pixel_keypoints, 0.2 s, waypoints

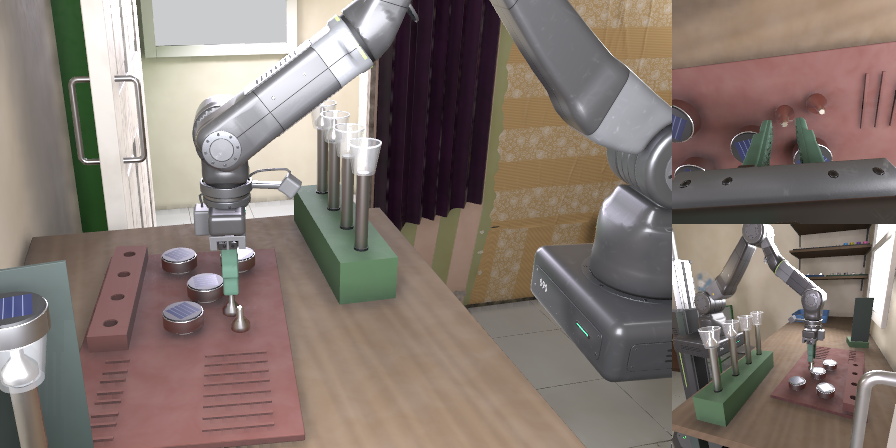R -149 80 996, -1 92 39, 12 39 -91, 26. Camera 527, 1 -92 -39

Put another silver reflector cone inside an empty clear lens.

R391478504
